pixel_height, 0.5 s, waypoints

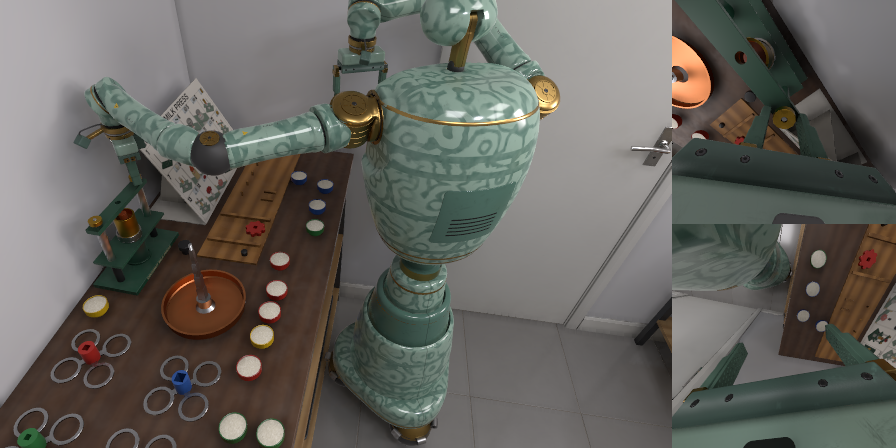R 82 518 1093, 1 100 0, -96 1 -27, 110. L -484 667 903, 1 100 0, -51 1 86, 37. Base. Camera 892, 3 67 74, 100 -4 0

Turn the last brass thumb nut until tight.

R358094374 L134175225500445500500 B500500500
